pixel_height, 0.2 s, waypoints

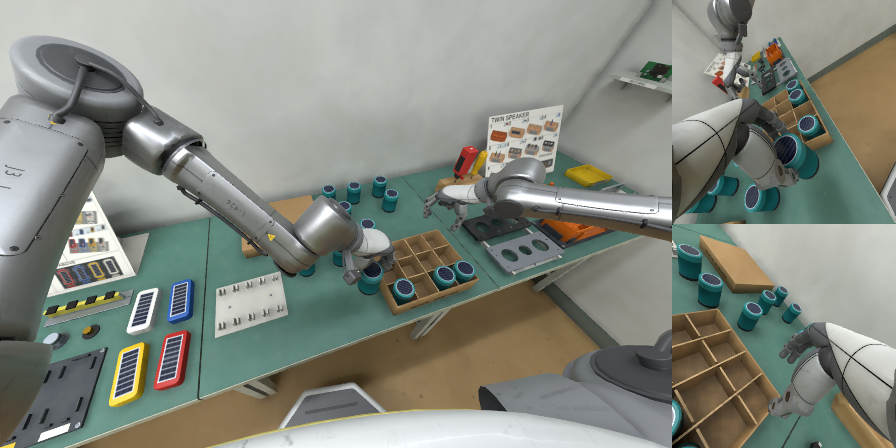R 322 506 473, 0 100 0, -67 0 74, 67, tips 12 9 134, 26 93 136, 7 93 136, -11 44 71. L 85 479 280, 0 100 -1, -89 -1 -46, 49, tips 13 -17 134, 26 -83 136, 7 -82 135, -11 -47 60. Base. Camera 659, 0 74 67, 100 0 0

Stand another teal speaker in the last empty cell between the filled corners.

R439219152501500500501t500500500i500500500m500500500r500500500 L385268181501482500485t501482497i499510499m500509498r500500500 B500500500
